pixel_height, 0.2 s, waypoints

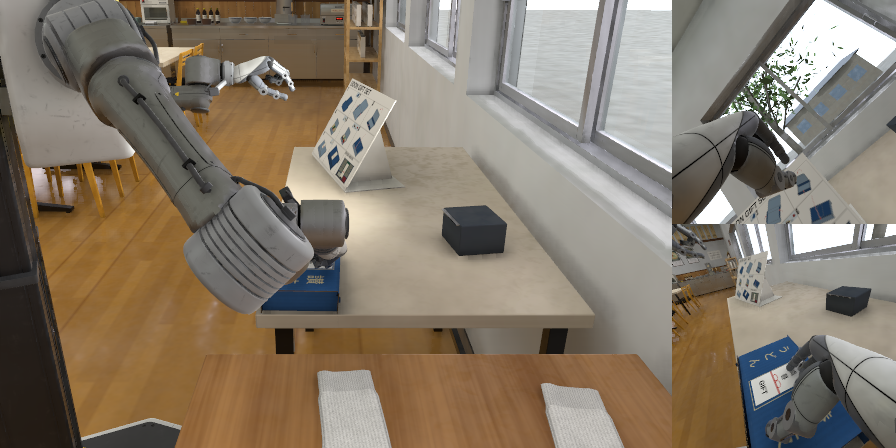R -69 505 1023, -55 74 39, 65 10 75, 53, tips 11 6 134, 14 102 134, 7 47 80, -10 44 71. L -133 272 1582, 74 64 20, -66 75 4, 5, tips 16 -35 135, 17 -66 135, 7 -47 80, -11 -43 71. Base. Camera 573, 0 39 92, 100 0 0

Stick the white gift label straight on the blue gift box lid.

R292257074500500501499t500500500i501498501m500500500r500500500 L286090301t500500500i500500500m500500500r499500500 B500500500
